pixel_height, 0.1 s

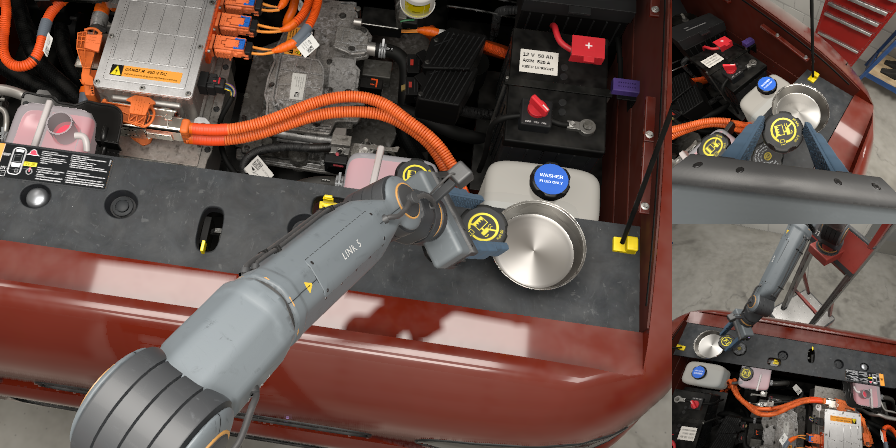R 215 1100 447, 61 75 25, 37 0 -93, 72. Camera 1201, -1 93 38, 100 1 0

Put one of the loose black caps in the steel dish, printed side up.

R520231096500506499490
